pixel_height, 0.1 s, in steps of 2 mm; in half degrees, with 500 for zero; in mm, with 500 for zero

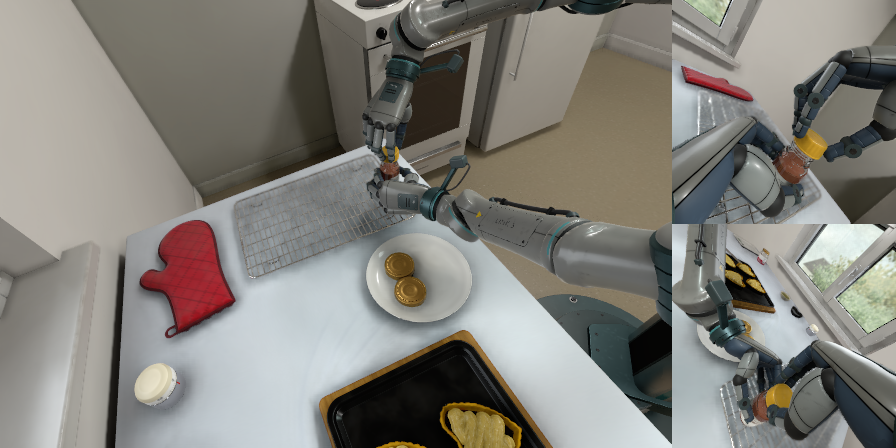R 50 433 561, -5 100 -2, -57 -4 -82, 29, tips 14 22 122, 22 63 123, 4 69 123, -13 61 119, -28 62 108. L 38 497 568, -13 28 95, 99 6 12, 34, tips 16 -19 122, 21 -68 123, 4 -68 123, -12 -68 119, -28 -64 108. Camera 1352, -12 75 65, 99 15 0

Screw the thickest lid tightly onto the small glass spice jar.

R391151458500500500485t504532488i499484495m501485494r501497499l500500500 L386172427500500500485t501472492i500514497m500508497r500504499l500500500
